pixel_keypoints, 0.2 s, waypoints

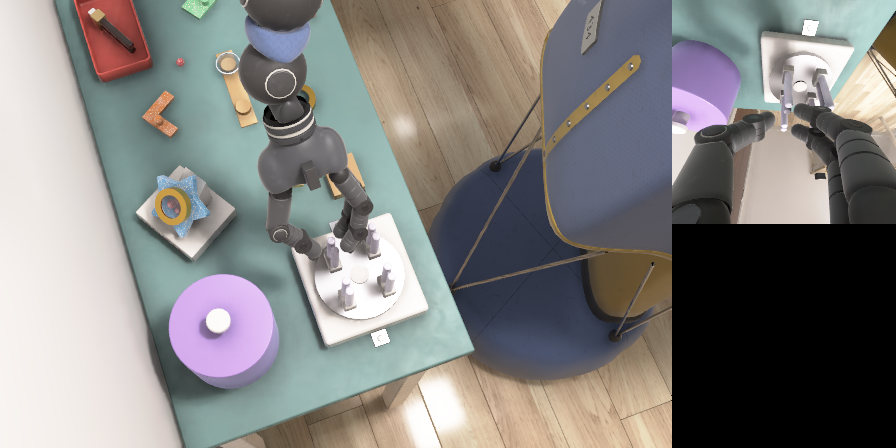R -11 20 1095, 23 73 64, 92 -37 10, 22, tips 0 -23 177, 15 22 178, -15 21 178. Camera 1202, 0 -31 -95

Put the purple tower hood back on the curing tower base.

R453424470448542473497520474t500487500i500513500m500514500
